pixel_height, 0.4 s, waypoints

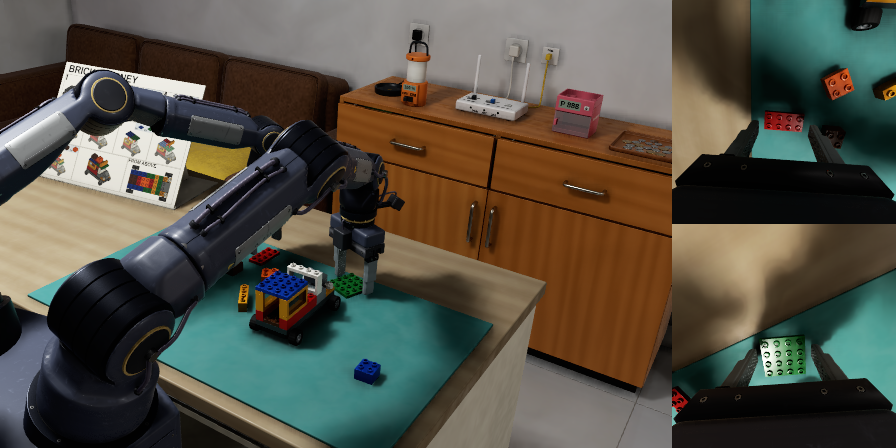R 66 695 1210, 0 100 0, 60 0 -80, 76. L -116 673 1309, 0 100 0, -54 0 -84, 71. Base. Camera 719, 2 43 90, 100 -5 0

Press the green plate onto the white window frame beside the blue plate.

R353279020500500500463 L264240047 B500500500
